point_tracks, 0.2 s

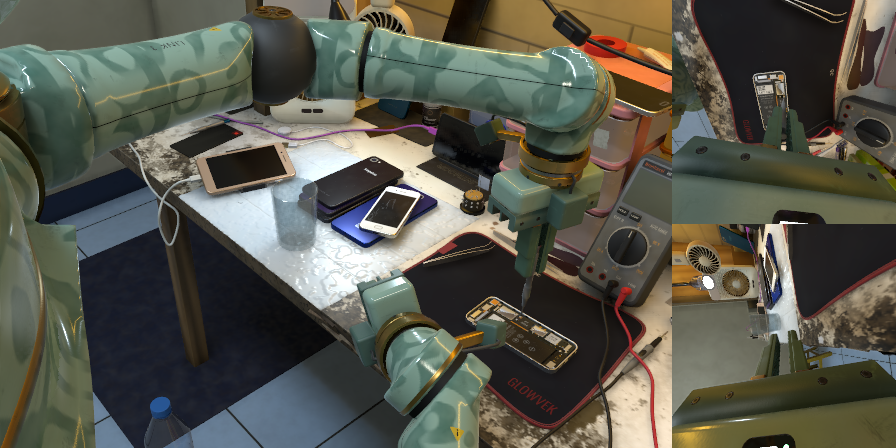R 43 85 768, -21 -24 95, 29 91 30, 13. L 223 44 771, 1 82 58, 91 -24 34, 8. Camera 568, 0 -82 -57
0: (404.7, 340.7, 0.655)
1: (368.4, 284.9, 0.763)
2: (376.4, 310.4, 0.773)
10: (548.7, 170.8, 0.701)
11: (539.8, 258.1, 0.775)
12: (520.1, 264.5, 0.766)

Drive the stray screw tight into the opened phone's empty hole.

0: (404.8, 340.8, 0.655)
1: (368.5, 284.9, 0.764)
2: (376.5, 310.5, 0.773)
10: (548.5, 172.0, 0.703)
11: (538.6, 261.5, 0.773)
12: (521.5, 263.0, 0.771)
